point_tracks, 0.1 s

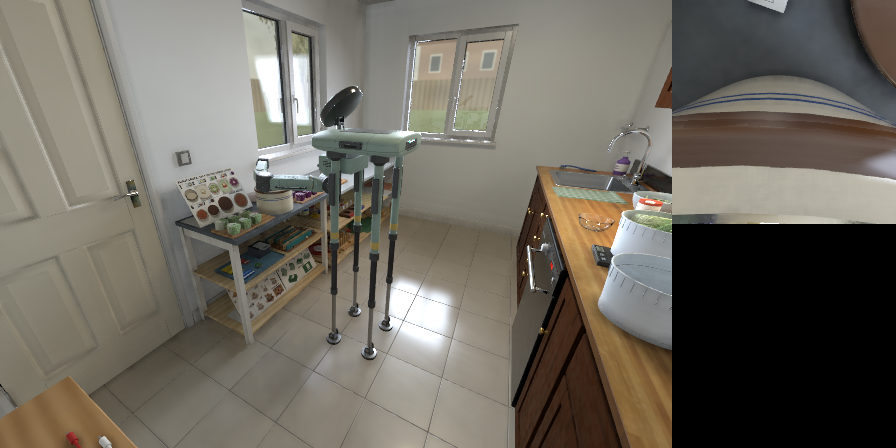R -495 -175 1933, -9 90 42, 20 -39 90, 59. Base. Camera 1467, -1 -91 -41
0: (262.9, 180.9, 1.883)
1: (260.7, 199.5, 1.898)
2: (265.7, 195.9, 1.968)
base: (0.000, 0.000, 0.000)

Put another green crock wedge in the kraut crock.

0: (262.6, 177.4, 1.873)
1: (260.5, 196.1, 1.888)
2: (265.5, 192.7, 1.958)
